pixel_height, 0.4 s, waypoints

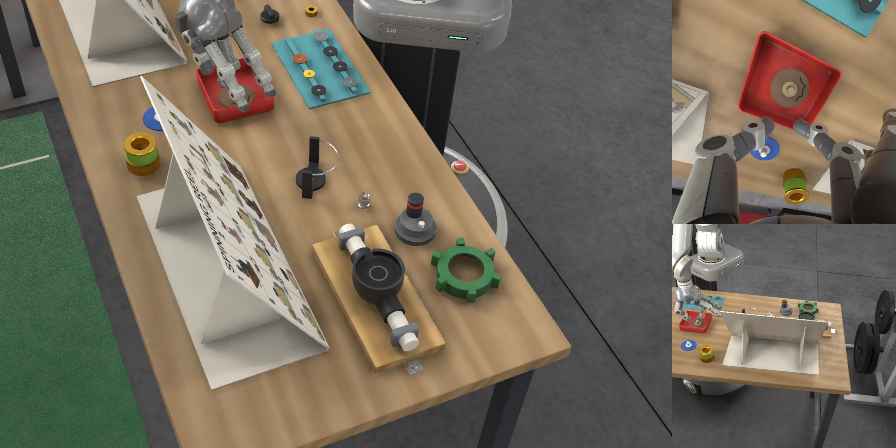R -191 1190 1388, 3 100 -4, 67 -5 -74, 25, tips 0 -25 175, 30 124 157, 0 23 178, -30 124 157. Camera 1272, 2 76 65, 100 -3 0

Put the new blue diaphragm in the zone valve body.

R159093061501502499500t500500500i500500500m500500500r500500500
